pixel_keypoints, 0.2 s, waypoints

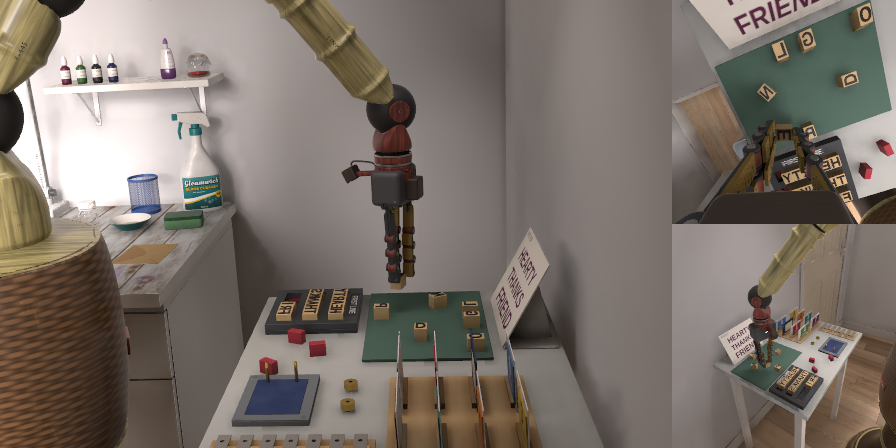R 107 77 1462, 6 96 27, -40 27 -87, 26. Base. Camera 550, -6 -96 -27

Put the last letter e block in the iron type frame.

R529460505539555500524563509 B501501500
